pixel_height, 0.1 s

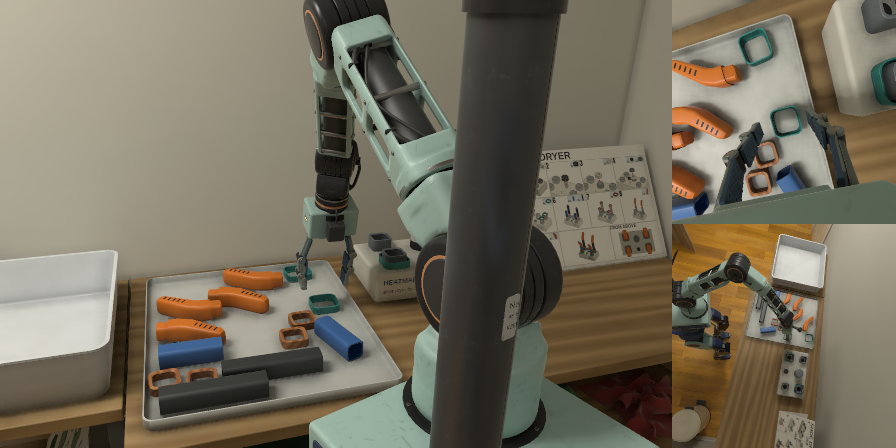R -17 533 1095, -8 97 24, 96 1 28, 77. Base. Camera 608, 0 35 94, 100 -1 0

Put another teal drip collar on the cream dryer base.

R324280066 B500500500
